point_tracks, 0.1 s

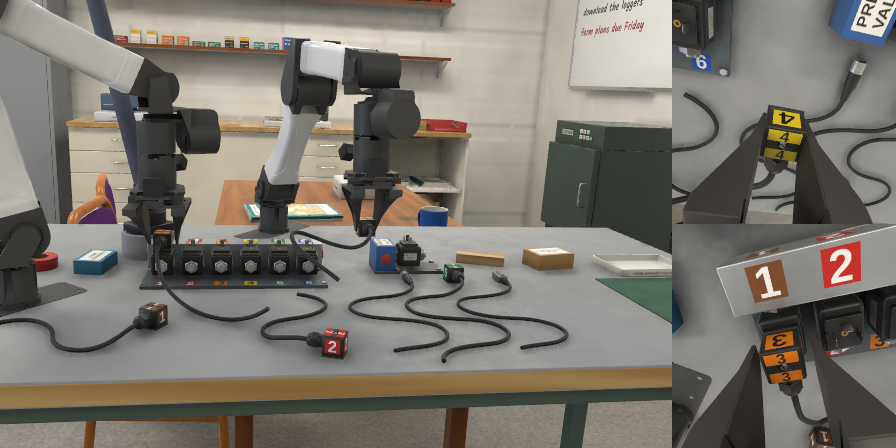R -285 22 1028, -3 97 22, 99 0 13, 41. L 48 0 1023, -1 99 16, 99 -2 14, 27. Camera 331, 4 -97 -22
0: (160.3, 164.2, 1.001)
1: (143.3, 236.4, 1.024)
2: (181.3, 236.4, 1.032)
10: (365.3, 149.9, 1.004)
11: (378.3, 222.9, 1.026)
12: (350.1, 223.4, 1.020)

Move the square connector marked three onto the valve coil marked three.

0: (160.5, 165.0, 1.001)
1: (143.6, 237.1, 1.024)
2: (181.5, 237.1, 1.032)
10: (365.3, 149.9, 1.004)
11: (375.4, 223.0, 1.026)
12: (353.1, 223.4, 1.020)
